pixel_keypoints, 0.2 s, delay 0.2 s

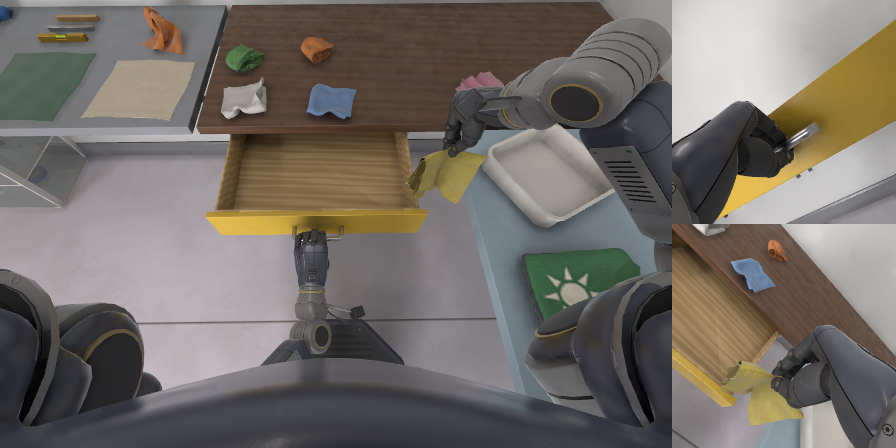R 206 -138 485, 0 45 89, -20 -87 44, 0, tips 17 37 124, 21 50 125, 5 46 125, -12 47 122, -28 49 109. L -39 34 698, 0 -51 86, 0 86 51, 0, tips 15 -44 123, 19 -52 124, 4 -48 123, -12 -49 122, -28 -59 109. Base. Head 0 63. Camera 1343, 0 -45 -89

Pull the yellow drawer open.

R647291497618391495611375500t504537480i497477488m499490494r500500500l500501500 L480566491483525492483515492t506464479i501517491m501506497r501505497l500503499 B481500500 E500500
